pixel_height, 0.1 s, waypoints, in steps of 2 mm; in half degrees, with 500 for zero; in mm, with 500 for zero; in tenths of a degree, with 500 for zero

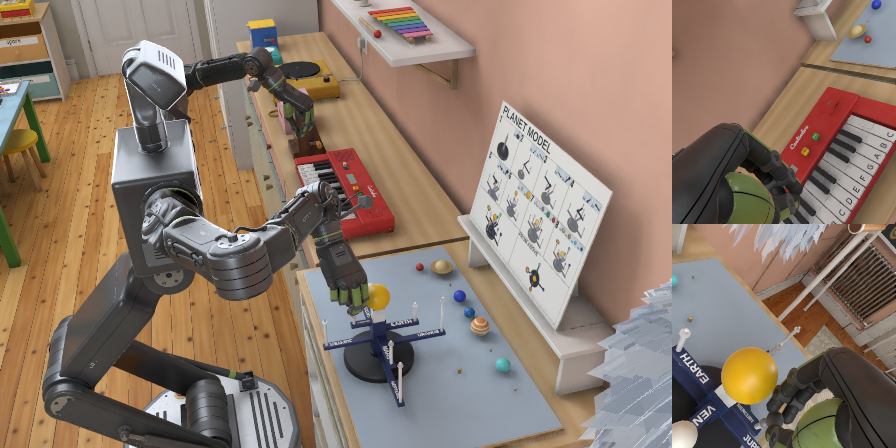R -13 857 1023, -1 100 0, 47 0 -88, 7, tips 15 35 124, 25 57 125, 6 56 125, -10 42 56, -22 41 51. L -141 787 1690, 0 100 0, -98 0 20, 0, tips 15 -43 124, 24 -51 125, 5 -51 125, -10 -41 61, -22 -40 55. Base. Camera 1802, -3 54 84, 100 5 0

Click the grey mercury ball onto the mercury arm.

R352307469500500500493t503513496i497491497m500494497r500501500l500500500 L299132508500498500501t500497499i500502500m501502499r500500500l501500500 B500500500
